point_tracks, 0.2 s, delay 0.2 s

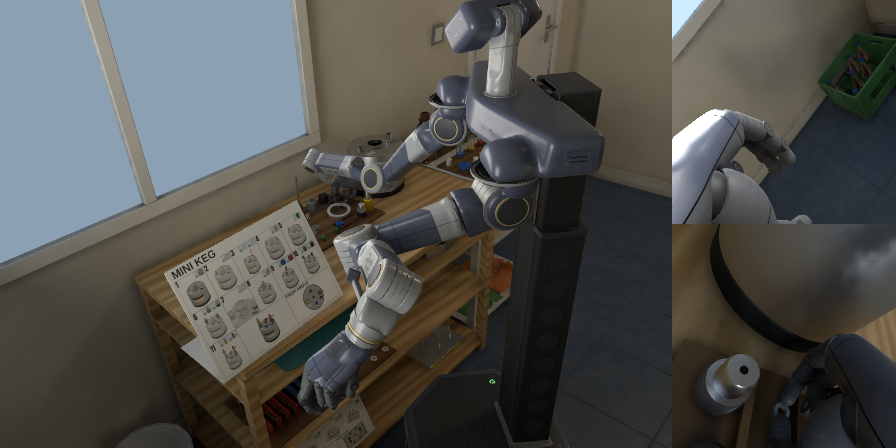R 37 -80 1991, 9 85 52, 87 -32 37, 3, tips 18 33 107, 18 58 108, 6 43 70, -10 40 62, -21 39 56. L -5 292 908, 9 85 52, 93 -26 27, 45, tips 15 -17 124, 24 -76 126, 7 -77 125, -10 -40 66, -21 -39 60. Base. Camera 979, -8 -85 -52
0: (342.2, 172.2, 1.929)
1: (342.2, 202.3, 1.987)
2: (347.6, 200.5, 1.996)
3: (0.018, 0.033, 0.107)
4: (0.018, 0.058, 0.108)
5: (0.006, 0.043, 0.070)
6: (-0.010, 0.040, 0.062)
7: (-0.021, 0.039, 0.056)
10: (325.4, 344.4, 0.845)
11: (349.8, 389.9, 0.917)
12: (314.2, 403.3, 0.899)
13: (0.015, -0.017, 0.124)
14: (0.024, -0.076, 0.126)
15: (0.007, -0.077, 0.125)
16: (-0.010, -0.040, 0.066)
17: (-0.021, -0.039, 0.060)
base: (0.000, 0.000, 0.000)

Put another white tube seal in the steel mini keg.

0: (341.9, 167.7, 1.920)
1: (342.2, 198.0, 1.979)
2: (347.0, 196.4, 1.986)
3: (0.018, 0.036, 0.105)
4: (0.019, 0.053, 0.106)
5: (0.006, 0.043, 0.065)
6: (-0.010, 0.041, 0.058)
7: (-0.020, 0.039, 0.054)
10: (325.3, 344.3, 0.846)
11: (349.7, 389.8, 0.917)
12: (314.2, 403.1, 0.900)
16: (-0.010, -0.041, 0.065)
17: (-0.021, -0.040, 0.060)
